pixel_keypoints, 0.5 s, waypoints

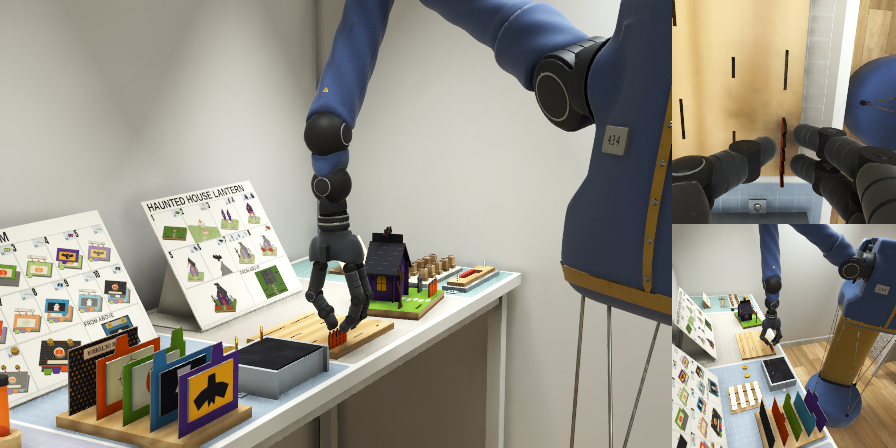R 8 185 1935, 6 99 14, 87 1 -50, 13, tips 0 -18 177, 15 17 179, -15 17 179. Base. Camera 551, 0 -99 -17

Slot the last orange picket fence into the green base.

R499560501499650500507650503t500509500i500489500m500490500 B500500500
